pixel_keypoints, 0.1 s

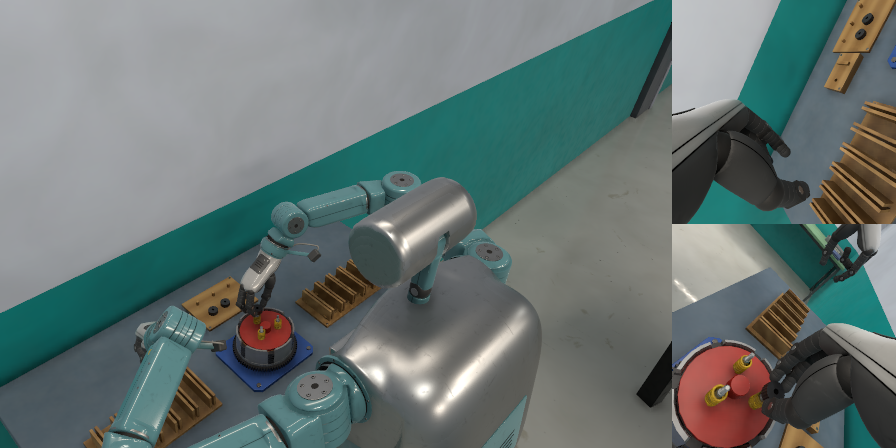R -184 192 1358, -10 78 62, -68 40 -62, 18, tips 15 30 125, 24 63 125, 6 62 126. L -361 277 1119, -31 82 48, 52 57 -64, 21, tips 15 -22 125, 15 -72 126, 6 -43 74. Base. Camera 1142, 9 -78 -62

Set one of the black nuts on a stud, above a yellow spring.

R422568503425620499417627506t501507498i500497499m500497499 L323644500t500500500i500500500m500500500
